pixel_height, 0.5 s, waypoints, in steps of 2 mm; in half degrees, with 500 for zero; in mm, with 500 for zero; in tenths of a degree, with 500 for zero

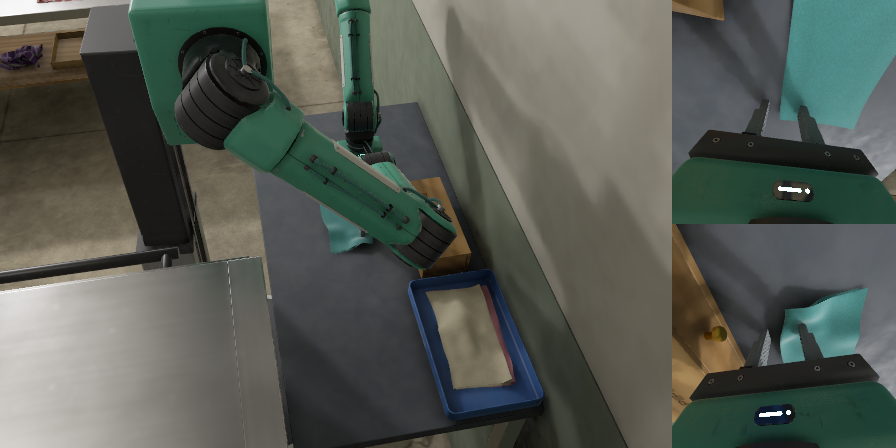R 86 1246 1072, 1 100 1, -98 1 -18, 43. L 56 1249 1254, 1 100 1, -99 1 -17, 43. Base. Camera 2126, 0 75 66, 100 0 0

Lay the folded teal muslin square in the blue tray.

R372229440500500501500 L358178437500500502500 B500500500
